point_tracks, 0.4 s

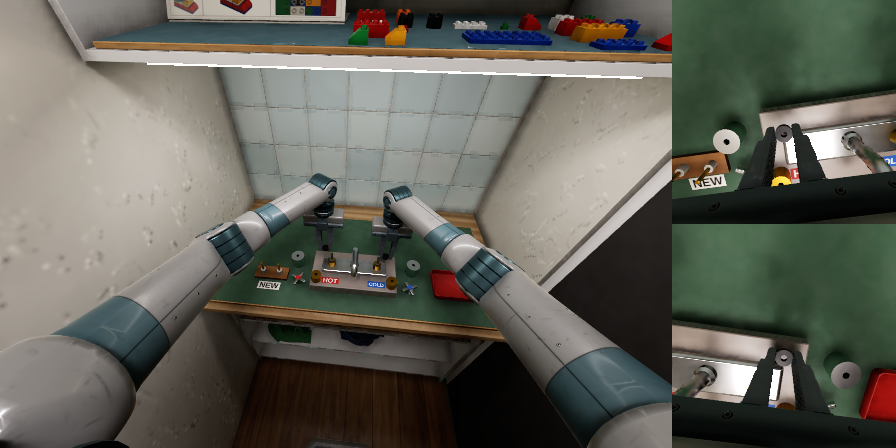R 182 113 942, 0 72 70, 99 8 -8, 24. L -38 80 936, 1 72 69, 99 7 -8, 24. Base. Camera 820, 0 -71 -70
0: (389.8, 231.0, 0.859)
1: (378.8, 253.3, 0.944)
2: (390.9, 254.4, 0.941)
10: (323.3, 221.1, 0.853)
11: (330.5, 245.5, 0.935)
12: (318.6, 244.6, 0.938)
base: (0.000, 0.000, 0.000)

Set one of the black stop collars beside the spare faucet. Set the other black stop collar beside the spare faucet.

0: (389.0, 234.7, 0.871)
1: (381.5, 256.6, 0.955)
2: (386.9, 257.0, 0.954)
10: (323.2, 229.0, 0.886)
11: (327.1, 251.5, 0.969)
12: (321.7, 251.1, 0.971)
